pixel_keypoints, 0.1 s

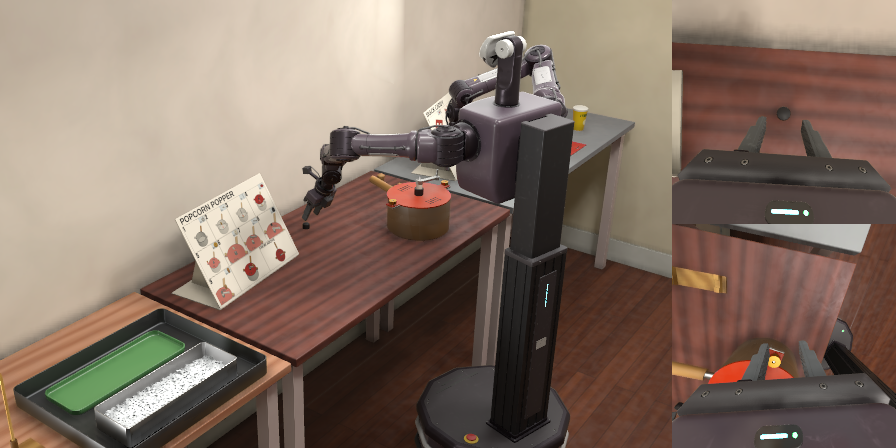R 428 -203 3168, 0 90 43, 92 17 -35, 42. L -88 -36 3104, -35 67 65, 65 -33 69, 50. Base. Camera 2146, 0 -90 -43

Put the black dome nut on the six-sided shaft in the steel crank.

R619367500 L483458507478488507465497507 B500500500
